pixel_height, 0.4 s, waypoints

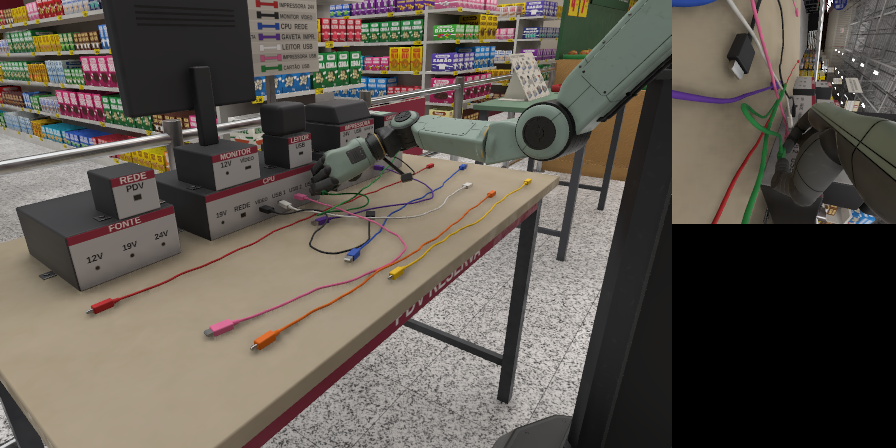R -54 330 1045, -65 61 44, -62 -9 -78, 4, tips 23 39 129, 24 70 131, 8 54 75, -14 52 67. Base. Camera 365, -1 37 93, 100 3 0

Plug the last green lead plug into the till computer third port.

R315190034500500500496t502512495i502488494m500500500r500500500 B500500500
